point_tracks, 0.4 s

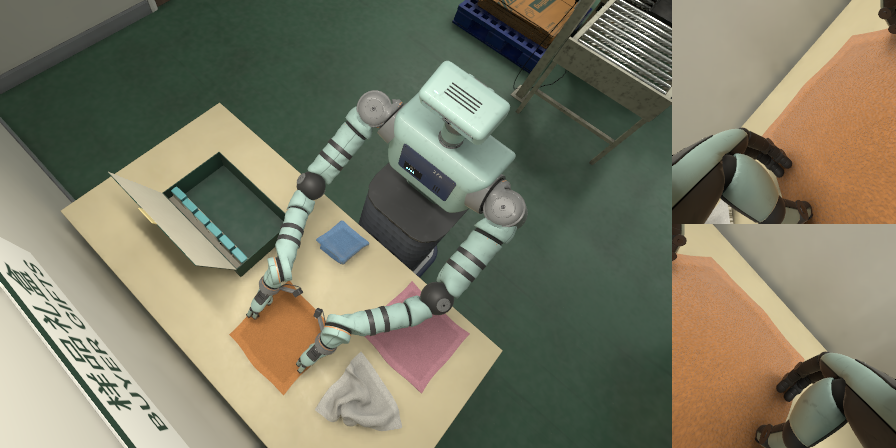R -233 271 1219, -8 41 91, -70 63 -34, 38, tips 13 14 104, 18 65 105, 3 65 105. L -84 410 1171, -8 41 91, 70 -63 34, 38, tips 13 -14 105, 18 -65 106, 3 -65 105. Base. Camera 1257, 7 -41 -91
0: (257.7, 299.5, 1.110)
1: (268.7, 301.7, 1.229)
2: (254.7, 314.5, 1.209)
3: (0.013, 0.014, 0.104)
4: (0.018, 0.065, 0.105)
5: (0.003, 0.065, 0.105)
10: (308.1, 353.0, 1.062)
11: (314.5, 349.9, 1.181)
12: (300.7, 364.1, 1.162)
13: (0.013, -0.014, 0.105)
14: (0.018, -0.065, 0.106)
15: (0.003, -0.065, 0.105)
base: (0.000, 0.000, 0.000)

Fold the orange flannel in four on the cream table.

0: (257.9, 299.6, 1.112)
1: (268.3, 302.2, 1.231)
2: (255.3, 314.2, 1.212)
3: (0.013, 0.017, 0.104)
4: (0.018, 0.063, 0.105)
5: (0.003, 0.064, 0.105)
10: (308.1, 353.0, 1.065)
11: (313.9, 350.5, 1.183)
12: (301.3, 363.5, 1.165)
13: (0.013, -0.018, 0.104)
14: (0.018, -0.061, 0.105)
15: (0.003, -0.063, 0.105)
